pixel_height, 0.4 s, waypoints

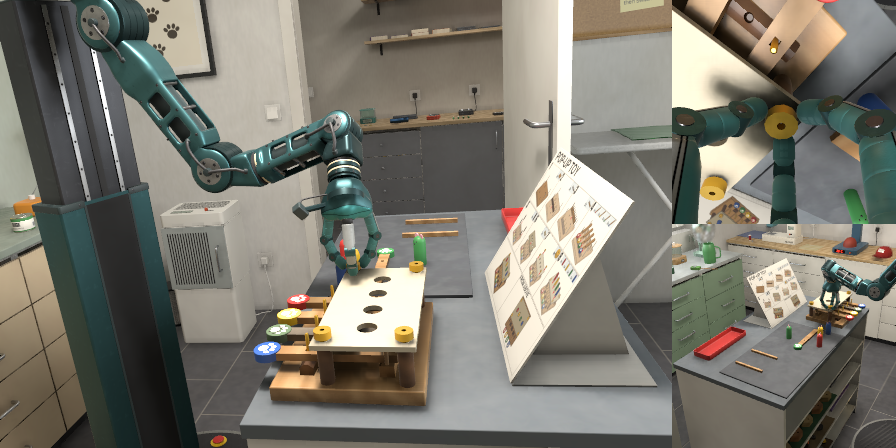R -4 354 952, 1 100 1, 4 -1 100, 26, tips 0 -24 152, 18 10 151, -17 10 151. Base. Camera 466, -3 28 96, 100 10 0

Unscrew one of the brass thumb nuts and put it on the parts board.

R352262113499571502495t500503501i499499502m501499501 B500500500
